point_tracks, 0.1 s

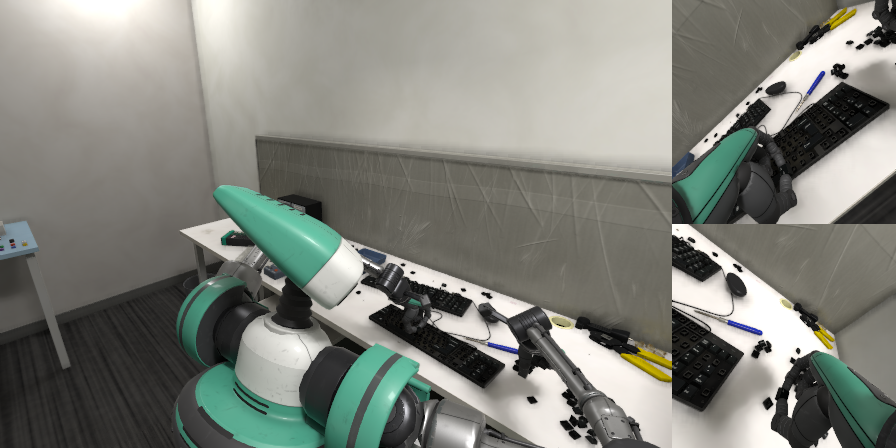R 463 357 834, 2 94 34, 79 -22 57, 4, tips 18 33 107, 19 59 108, 7 45 64, -11 42 58, -22 42 52. L 232 307 1004, 1 95 32, -79 20 -58, 4, tips 18 -33 106, 19 -59 108, 7 -44 64, -10 -42 58, -22 -41 52. Base. Camera 702, -1 -94 -33
0: (537.3, 330.1, 0.793)
1: (525.9, 374.2, 0.827)
2: (530.6, 369.7, 0.841)
3: (0.018, 0.033, 0.107)
4: (0.019, 0.059, 0.108)
5: (0.007, 0.045, 0.064)
6: (-0.011, 0.042, 0.058)
7: (-0.022, 0.042, 0.052)
10: (418.1, 292.8, 0.965)
11: (412.5, 331.1, 0.997)
12: (417.9, 328.0, 1.011)
13: (0.018, -0.033, 0.106)
14: (0.019, -0.059, 0.108)
15: (0.007, -0.044, 0.064)
16: (-0.010, -0.042, 0.058)
17: (-0.022, -0.041, 0.052)
base: (0.000, 0.000, 0.000)

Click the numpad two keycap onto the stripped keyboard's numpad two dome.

0: (536.9, 329.7, 0.794)
1: (525.9, 373.6, 0.829)
2: (529.9, 369.7, 0.840)
3: (0.019, 0.037, 0.105)
4: (0.019, 0.055, 0.106)
6: (-0.011, 0.042, 0.057)
10: (417.8, 292.7, 0.966)
11: (412.8, 330.8, 0.998)
12: (417.3, 328.1, 1.010)
13: (0.018, -0.037, 0.104)
14: (0.019, -0.056, 0.106)
16: (-0.010, -0.042, 0.057)
17: (-0.021, -0.041, 0.053)
base: (-0.007, -0.044, 0.008)
